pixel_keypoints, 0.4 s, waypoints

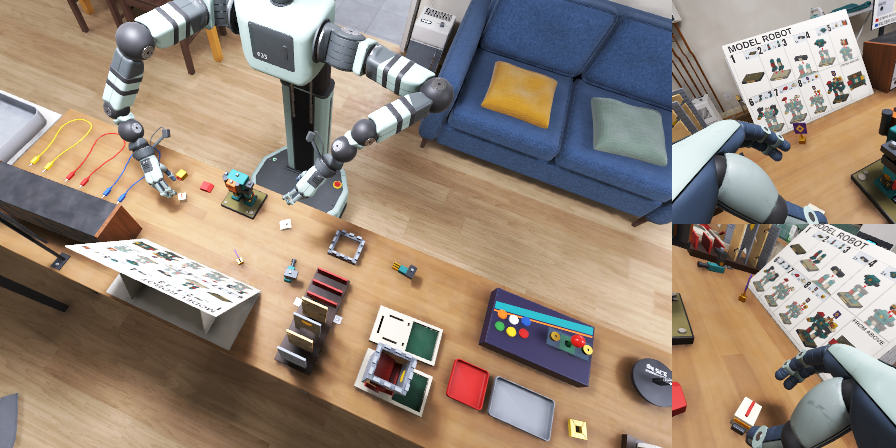R -533 -124 1238, 33 46 83, 17 83 -53, 49, tips 12 8 104, 20 70 105, 5 70 105, -8 34 55. L -126 -103 1111, -57 14 81, 40 -81 42, 64, tips 12 -1 105, 20 -78 105, 5 -78 106, -8 -34 55. Base. Camera 1154, 6 -45 -89

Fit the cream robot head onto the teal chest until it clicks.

R321427537346444536345471533t500500500i500500500m500500500r500500500 L478432500463428502450464499t500500500i500500500m500500500r500500499 B500500500
